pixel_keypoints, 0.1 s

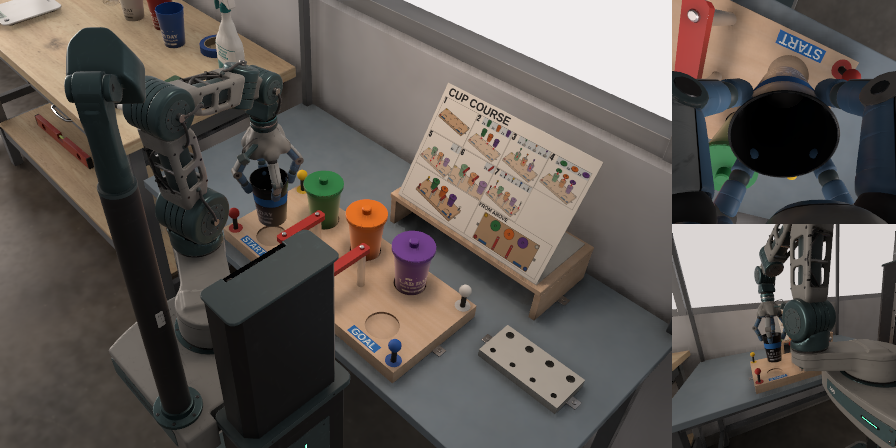R -156 -98 1658, 0 73 68, -35 -64 69, 80, tips 0 -49 157, 49 0 157, 0 49 157, -49 0 157. Base. Camera 1226, 0 -74 -68

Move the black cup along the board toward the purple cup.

R437352474446433478436401473t500512498i479500495m500479495r521500495 B500500500
